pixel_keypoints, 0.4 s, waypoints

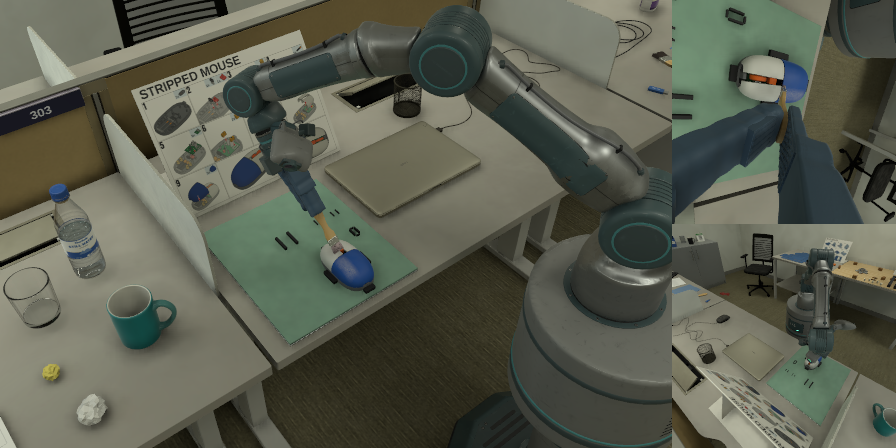R -40 -31 1249, 45 83 34, 42 14 -90, 4. Base. Camera 981, -3 -73 -69

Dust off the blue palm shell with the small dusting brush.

R466419474494500474497502477 B500500500
